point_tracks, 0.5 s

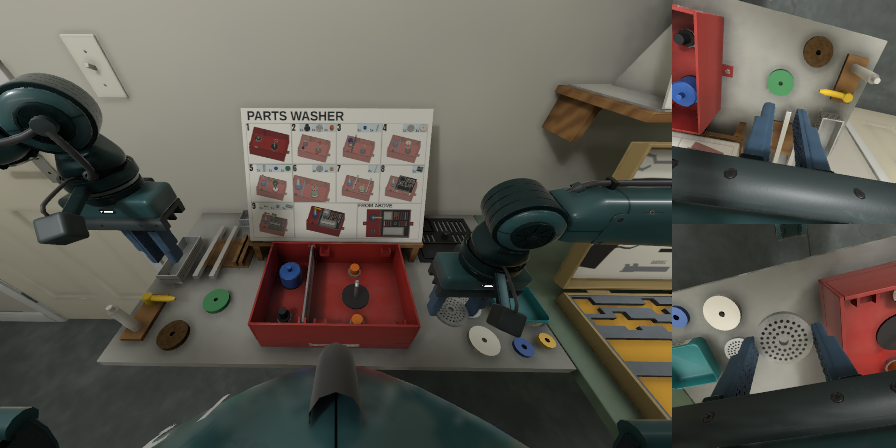R 198 143 385, 0 73 68, -100 -1 1, 54. L -272 47 359, 0 74 67, -100 -1 2, 20. Base. Head 0 42. Camera 478, 0 -74 -67
0: (482.2, 263.5, 0.304)
1: (473.0, 306.9, 0.385)
2: (429.2, 306.3, 0.386)
10: (113.9, 189.6, 0.279)
11: (151.6, 252.6, 0.360)
12: (176.3, 252.9, 0.359)
base: (0.000, 0.000, 0.000)
head: (0.000, 0.734)

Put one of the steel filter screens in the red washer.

0: (414.2, 209.5, 0.297)
1: (416.7, 265.5, 0.378)
2: (378.1, 265.1, 0.378)
10: (113.8, 189.6, 0.279)
11: (151.5, 252.6, 0.360)
12: (176.3, 252.9, 0.359)
